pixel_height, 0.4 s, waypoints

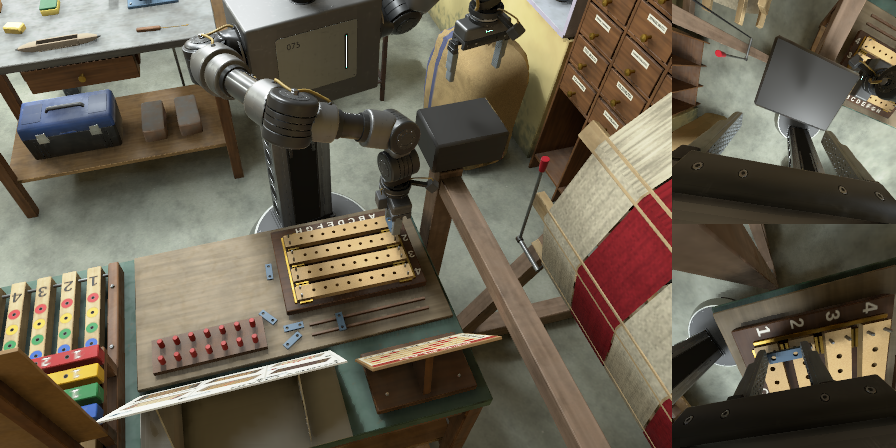R 121 1054 856, 0 100 0, 23 0 -97, 46. L 295 734 1038, 0 100 0, -92 0 -40, 110. Base. Camera 1129, -1 78 63, 100 2 0

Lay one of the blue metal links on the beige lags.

R391225060500500500491 L472067395500498500500
